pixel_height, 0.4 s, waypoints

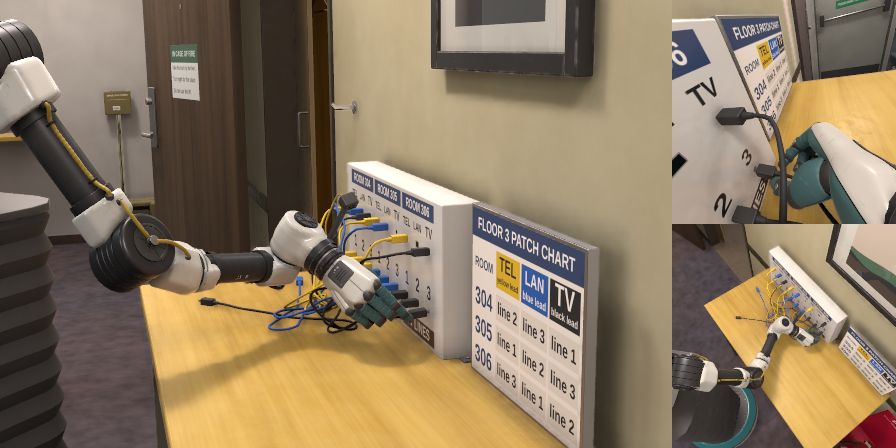R 100 432 1441, 75 65 12, 17 -1 -99, 4, tips 15 34 124, 16 61 125, 6 43 74, -10 40 65, -21 39 59. Base. Camera 496, 0 19 98, 100 2 0

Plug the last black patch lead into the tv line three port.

R403312065500500500496t500503500i500496500m500500501r500500500l500500500 B500500500
